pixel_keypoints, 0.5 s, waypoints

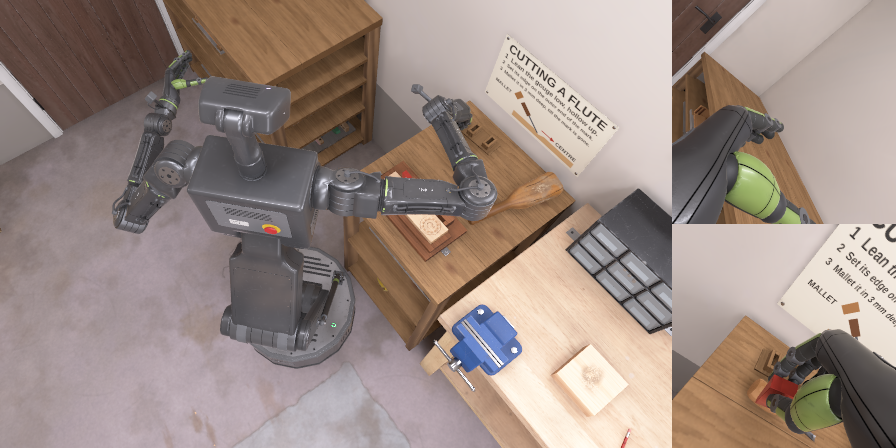R 362 -322 1546, 6 33 94, 78 -60 17, 8, tips 18 37 123, 26 59 126, 4 60 126, -12 53 121, -28 55 109. L -443 -496 1539, 83 -53 17, 56 79 -26, 96, tips 15 12 123, 21 -106 124, 4 -106 125, -13 -107 122, -28 -104 102. Base. Camera 2278, -2 -42 -91

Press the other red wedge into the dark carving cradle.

R618316500609350500613345500t499532484i494477489m501486494r500500500l500500500 L327293500 B500500500
